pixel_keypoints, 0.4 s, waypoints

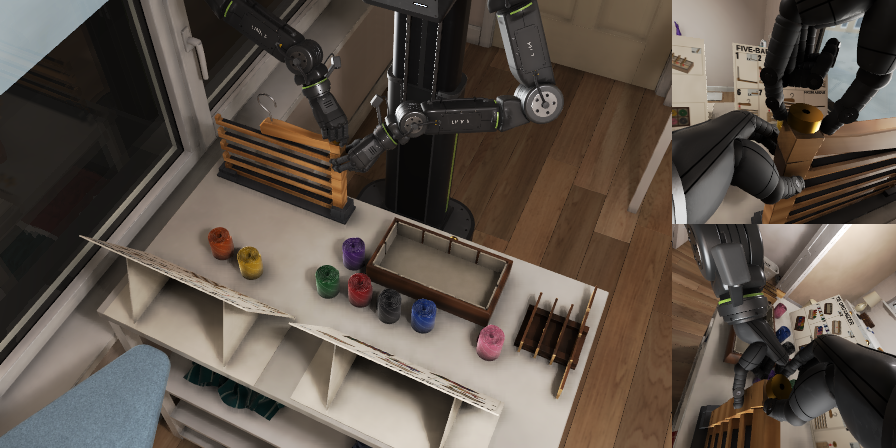R 2 -200 1653, 5 61 79, 54 64 -54, 16, tips 14 21 104, 12 60 105, 5 38 58, -8 35 53, -18 33 48. L 5 -156 1705, -66 13 74, 45 -72 53, 23, tips 13 -19 104, 20 -55 106, 6 -55 105, -9 -36 47, -18 -35 43. Base. Camera 1463, -4 -61 -79

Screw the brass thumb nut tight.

R497312500497365499503375501t483507500i516494500m500500499l500500500 L536386500503395498498407502t502481495i498511497m499507497r501501501l500500500 B500500500
